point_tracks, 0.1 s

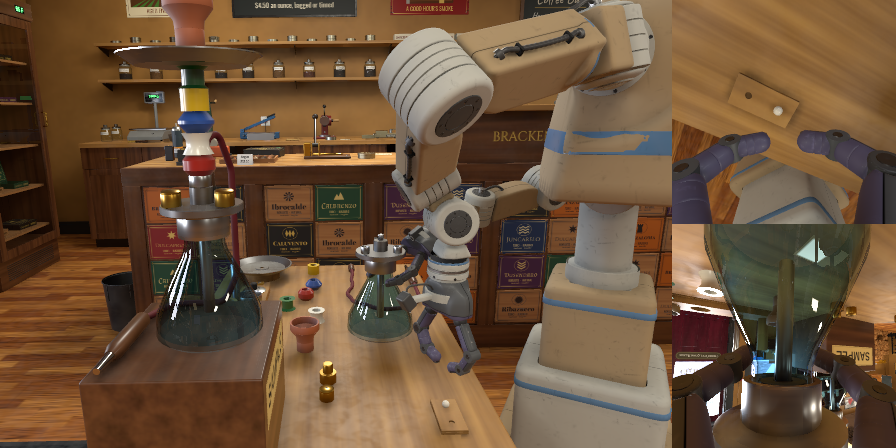R 96 111 1040, -76 56 -33, 50 19 -84, 48, tips 0 -34 146, 0 32 146. L 167 222 770, 1 97 23, -50 -19 84, 21, tips 0 19 130, 0 -19 131. Base. Camera 462, -1 -97 -22
0: (421.1, 243.0, 1.080)
1: (371.7, 271.5, 1.069)
2: (390.7, 280.5, 1.011)
3: (0.000, -0.034, 0.146)
4: (0.000, 0.032, 0.146)
10: (446.0, 293.3, 0.743)
11: (434.0, 360.6, 0.787)
12: (452.0, 372.0, 0.753)
13: (0.000, 0.019, 0.130)
14: (0.000, -0.019, 0.131)
base: (0.000, 0.000, 0.000)

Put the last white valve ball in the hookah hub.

0: (420.9, 243.3, 1.080)
1: (373.5, 272.8, 1.063)
2: (388.5, 279.8, 1.018)
3: (0.000, -0.004, 0.136)
4: (0.000, -0.009, 0.129)
10: (449.4, 297.6, 0.737)
11: (436.6, 365.2, 0.781)
12: (455.4, 377.0, 0.747)
13: (0.000, 0.018, 0.130)
